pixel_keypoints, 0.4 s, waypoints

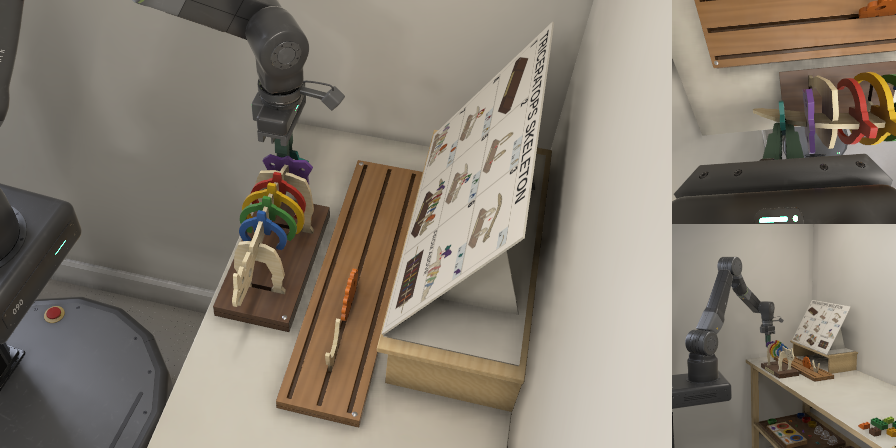R -85 -114 1332, 0 67 74, -25 71 -65, 5. Camera 1072, 0 -65 -76

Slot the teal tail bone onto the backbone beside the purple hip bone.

R444309497449388496446401499
